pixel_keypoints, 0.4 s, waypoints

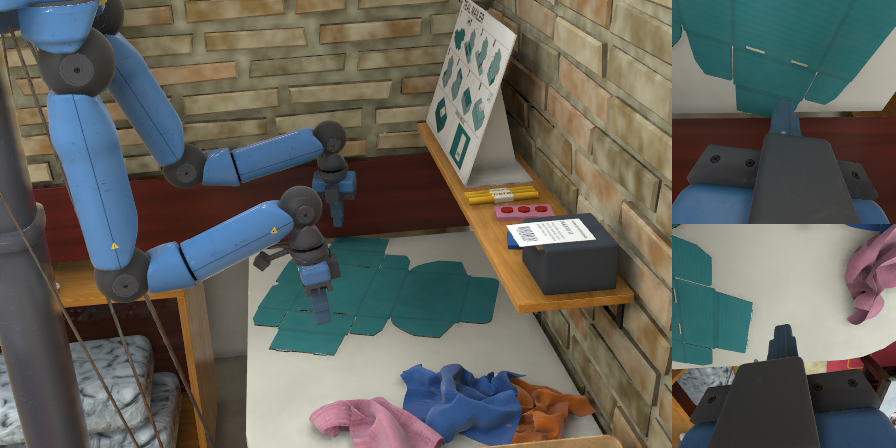R -25 170 1605, 16 89 42, 19 39 -90, 0. L 6 -10 2044, 9 81 59, -99 -1 17, 0. Base. Camera 946, -6 -91 -41

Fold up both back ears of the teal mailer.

R475551499484633499486641499 L497427499495492499507492498 B542545419
